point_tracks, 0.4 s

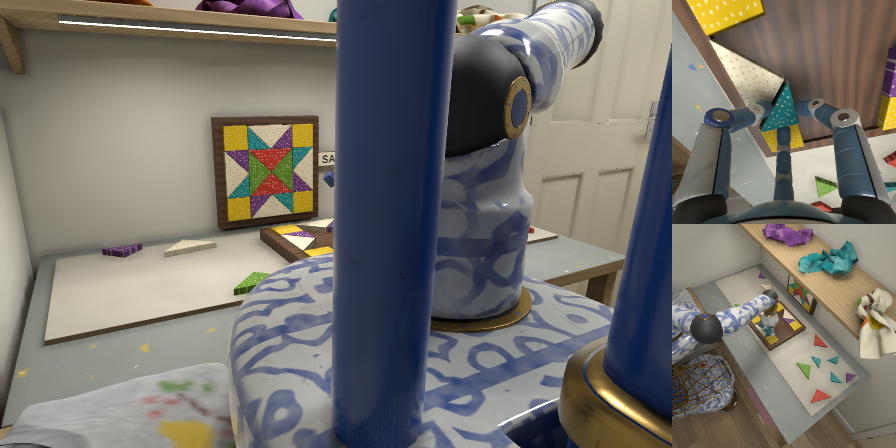R 75 20 914, -1 95 30, 29 -28 91, 30, tips 0 -24 147, 20 12 147, -20 11 146. Base. Camera 339, 2 -96 -29
0: (374.4, 174.1, 0.878)
1: (369.4, 236.6, 0.891)
2: (374.8, 229.1, 0.936)
3: (0.000, -0.024, 0.147)
4: (0.020, 0.012, 0.147)
5: (-0.020, 0.011, 0.146)
base: (0.000, 0.000, 0.000)

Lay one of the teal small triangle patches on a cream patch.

0: (374.4, 174.1, 0.878)
1: (368.9, 237.2, 0.887)
2: (375.2, 228.6, 0.940)
3: (0.000, -0.027, 0.147)
4: (0.023, 0.013, 0.147)
5: (-0.024, 0.013, 0.146)
